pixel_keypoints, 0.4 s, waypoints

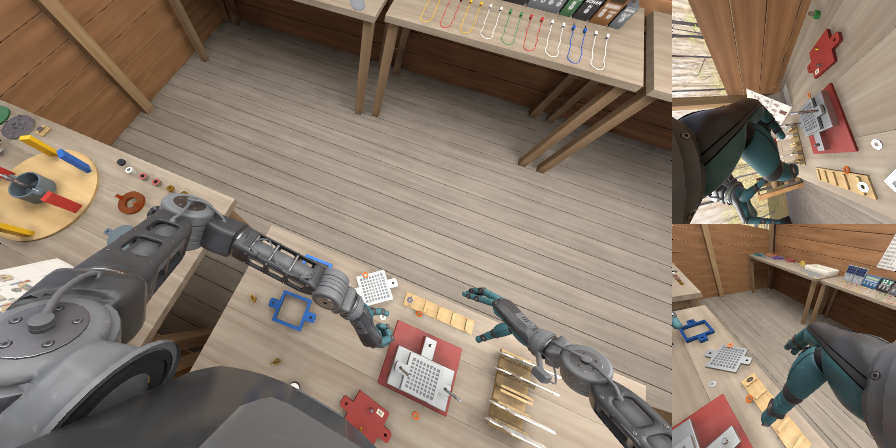R 379 252 660, -43 33 84, -10 -94 32, 96, tips 15 -12 123, 21 105 124, 4 106 125, -12 103 122. L 139 278 654, 77 13 63, -11 -94 32, 29, tips 15 -16 124, 15 -77 125, 6 -44 74, -10 -41 66. Base. Camera 923, 0 -33 -94

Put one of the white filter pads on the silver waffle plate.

R690653494653678506636633480t500521501i500479501m500478500r500480499 Lt500499500i500500500m500500500r500500500 B500500500
